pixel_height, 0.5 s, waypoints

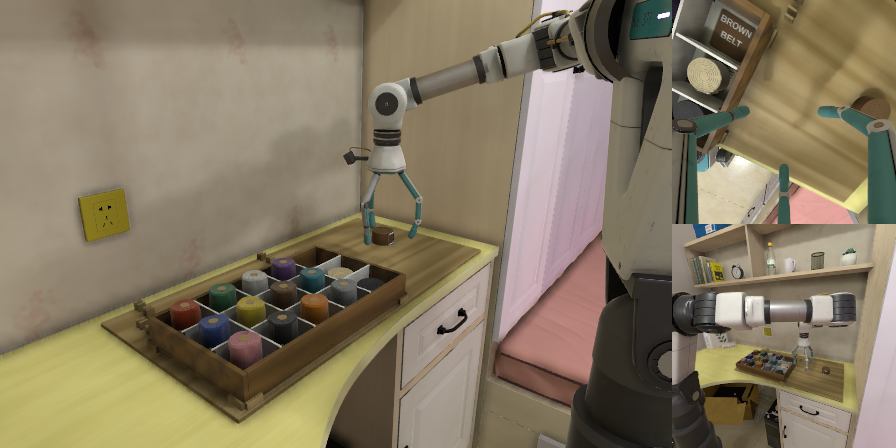R 110 394 1050, 0 100 -1, 64 0 77, 109, tips 0 -62 200, 53 30 200, -53 30 199. Base. Camera 494, 0 34 94, 100 0 0

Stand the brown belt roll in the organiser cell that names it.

R386214095501500500501t500500500i500500500m500500500 B500500500
